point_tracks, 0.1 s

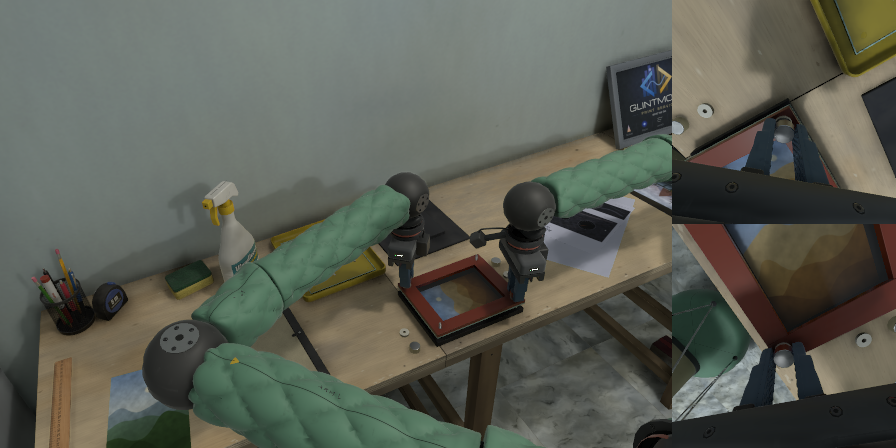R 363 134 1083, 9 80 60, -11 -59 80, 20. L 150 112 1137, 9 80 60, 35 -59 73, 20. Camera 844, -9 -80 -60
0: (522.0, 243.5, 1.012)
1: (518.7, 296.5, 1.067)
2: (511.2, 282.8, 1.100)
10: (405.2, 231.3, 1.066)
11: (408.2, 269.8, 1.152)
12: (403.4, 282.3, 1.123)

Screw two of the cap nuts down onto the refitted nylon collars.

0: (521.8, 243.6, 1.013)
1: (516.8, 293.2, 1.076)
2: (513.1, 286.4, 1.092)
10: (405.5, 232.3, 1.066)
11: (407.3, 273.8, 1.145)
12: (405.0, 280.0, 1.130)
